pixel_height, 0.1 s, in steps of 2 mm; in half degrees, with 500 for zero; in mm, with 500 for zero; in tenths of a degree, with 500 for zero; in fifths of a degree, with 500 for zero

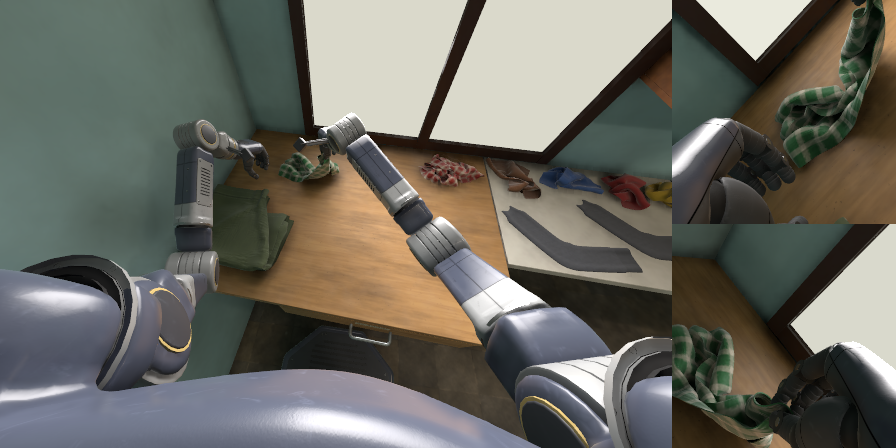R -30 496 561, -5 99 17, -26 -17 95, 0, tips 17 50 122, 21 65 124, 3 60 125, -13 59 122, -28 61 109. L -247 528 531, 2 100 2, -43 3 -90, 30, tips 15 -25 124, 21 -69 125, 4 -71 125, -12 -72 122, -28 -74 110. Base. Head 8 58. Camera 1418, 0 85 53, 100 0 0

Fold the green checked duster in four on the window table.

R326156461500500500501t503529482i499485495m501489495r500500500l500500500 L265166441499502501504t500502500i500499500m500501500r500500500l500500500 B500500500 E499500
